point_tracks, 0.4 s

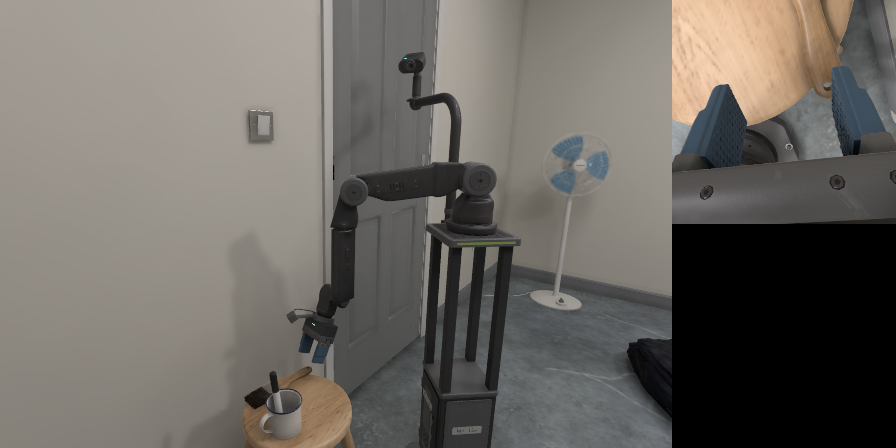R -73 386 1076, -31 95 -7, -60 -14 79, 62. Camera 1148, 0 -97 -22
0: (323.3, 313.7, 1.085)
1: (318.4, 358.6, 1.044)
2: (303.2, 347.0, 1.108)

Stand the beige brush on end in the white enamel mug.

0: (320.3, 310.3, 1.108)
1: (322.5, 353.7, 1.085)
2: (305.0, 343.0, 1.142)
